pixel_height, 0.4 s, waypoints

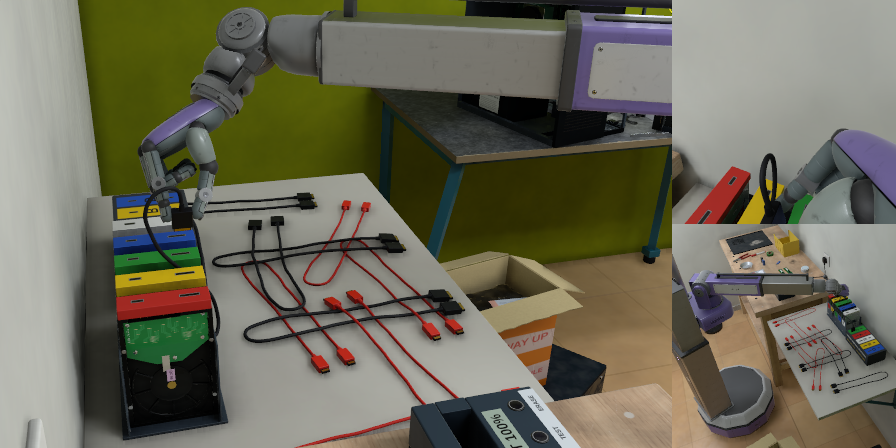R -173 376 820, 17 85 -50, -95 0 -32, 3, tips 15 31 122, 15 65 123, 7 33 71, -8 29 64, -17 31 57. Base. Camera 604, 1 43 90, 100 -2 0

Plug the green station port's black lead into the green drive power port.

R182208230500500500497t501511497i501491498m500500500r500500499l501500501 B498483500
